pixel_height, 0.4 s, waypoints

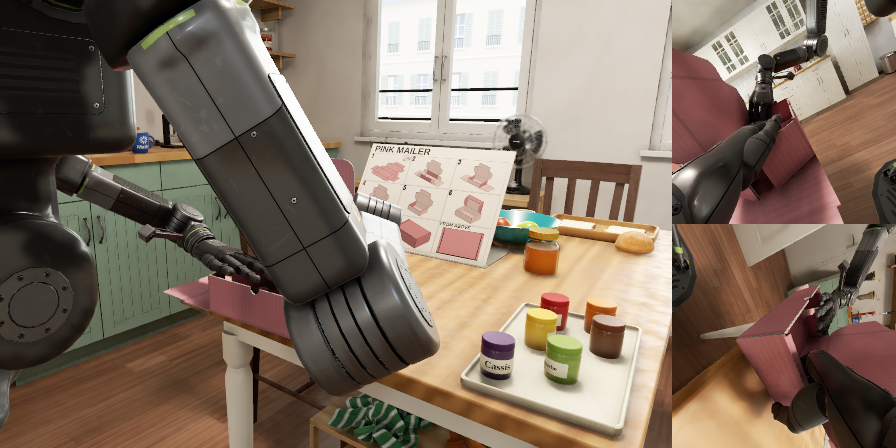R 25 327 778, 35 84 42, -84 9 53, 17, tips 15 31 124, 21 62 125, 5 62 125, -13 63 122, -27 66 109. L -197 351 866, 29 87 -40, -76 46 46, 27, tips 51 -105 74, 26 -140 101, 4 -154 101, -17 -145 98, -40 -122 86. Base. Camera 353, 0 22 97, 100 -1 0

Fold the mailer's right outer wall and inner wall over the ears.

R348308026501500500515t500493500i500509500m499508500r500508500l499507500 L228302000499500501501t501501500i500497496m500501500r500501500l500500500 B500500499
